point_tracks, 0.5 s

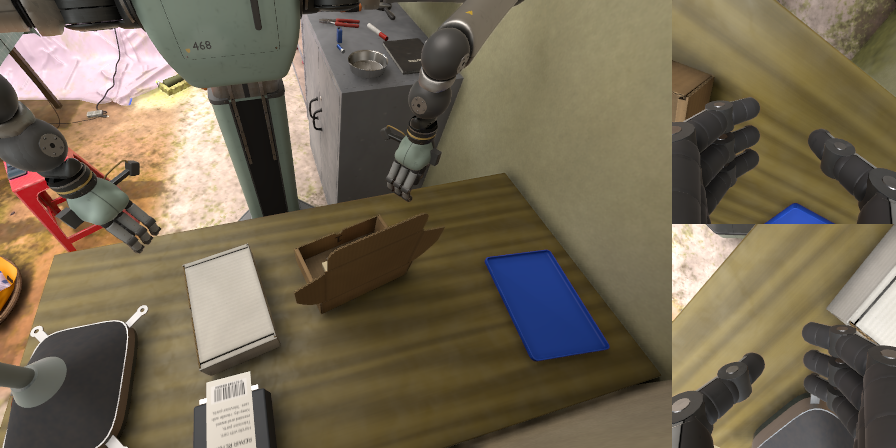R -413 23 619, 11 59 80, 90 29 -33, 30, tips 0 -24 145, 23 23 146, 0 23 146, -23 23 146. L 181 -96 745, 3 60 80, 72 -57 40, 37, tips 0 28 145, 23 -27 147, 0 -27 146, -23 -27 147. Base. Camera 674, 2 -56 -82
0: (91.1, 195.7, 0.522)
1: (127.3, 230.4, 0.627)
2: (143.5, 237.6, 0.610)
3: (0.000, -0.024, 0.145)
4: (0.023, 0.023, 0.146)
5: (0.000, 0.023, 0.146)
6: (-0.023, 0.023, 0.146)
10: (417.0, 145.4, 0.649)
11: (414.9, 178.6, 0.756)
12: (400.7, 190.5, 0.733)
13: (0.000, 0.028, 0.145)
14: (0.023, -0.027, 0.147)
15: (0.000, -0.027, 0.146)
16: (-0.023, -0.027, 0.147)
base: (0.000, 0.000, 0.000)

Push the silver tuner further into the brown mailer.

0: (96.3, 201.2, 0.504)
1: (140.8, 232.4, 0.613)
2: (155.3, 240.5, 0.592)
3: (0.000, -0.025, 0.145)
4: (0.023, 0.022, 0.146)
6: (-0.023, 0.022, 0.146)
10: (431.7, 144.1, 0.638)
11: (420.5, 180.4, 0.744)
12: (411.1, 192.3, 0.712)
13: (0.000, 0.027, 0.145)
14: (0.023, -0.026, 0.147)
15: (0.000, -0.026, 0.146)
16: (-0.023, -0.026, 0.147)
